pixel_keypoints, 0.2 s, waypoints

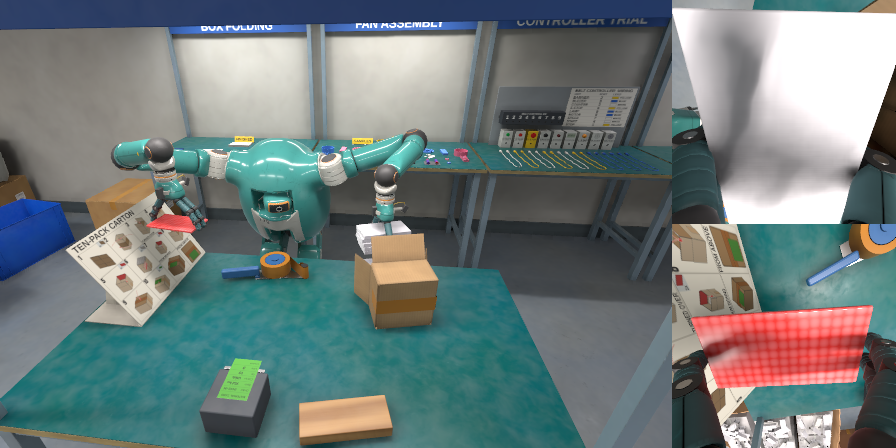R -497 -1 1099, 1 89 46, 96 13 -26, 126, tips 0 -89 137, 12 87 138, -12 87 138. L 159 61 1194, 1 91 42, 22 41 -88, 83, tips 0 54 145, 12 -48 148, -12 -44 147. Base. Camera 765, -1 -89 -46

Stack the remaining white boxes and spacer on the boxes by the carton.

R333445500t500508505i500496502m500493504 L551491506554548510546529500t500483500i500501500m500523497 B500500500
